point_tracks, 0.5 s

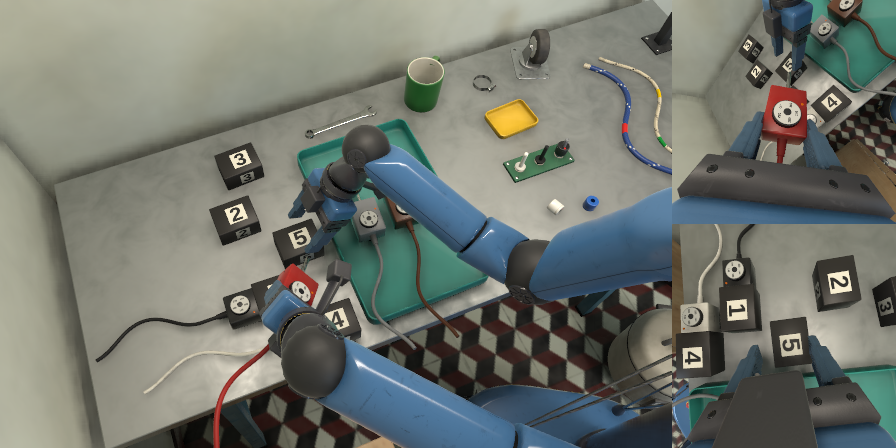R -56 10 1066, -46 57 68, -42 -81 40, 67. L -65 116 845, -19 -14 97, 74 63 24, 55. Camera 1033, 0 -48 -88
0: (334.6, 188.2, 0.985)
1: (314.1, 248.3, 1.048)
2: (295.1, 209.5, 1.083)
10: (302.0, 329.6, 0.728)
11: (309.8, 318.4, 0.854)
12: (270.7, 287.7, 0.836)

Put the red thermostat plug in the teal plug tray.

0: (358.8, 200.0, 0.901)
1: (339.5, 260.4, 0.977)
2: (306.6, 221.5, 0.991)
10: (302.2, 329.9, 0.727)
11: (307.4, 316.6, 0.852)
12: (273.5, 290.0, 0.836)
